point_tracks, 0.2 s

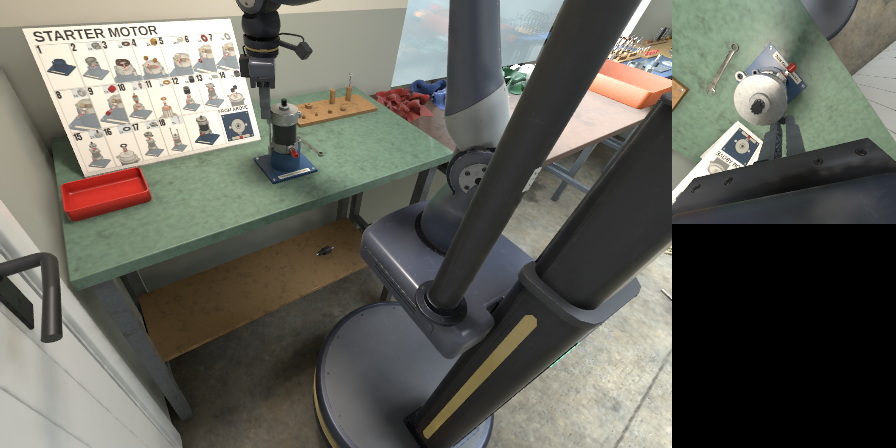R -155 -248 749, -9 73 68, 12 69 -72, 9. Base. Camera 1353, 9 -72 -69
0: (261.4, 52.5, 0.667)
1: (265.0, 107.6, 0.759)
2: (264.6, 113.5, 0.738)
base: (0.000, 0.000, 0.000)

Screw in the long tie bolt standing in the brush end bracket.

0: (261.4, 52.7, 0.665)
1: (262.2, 106.5, 0.761)
2: (267.9, 115.2, 0.733)
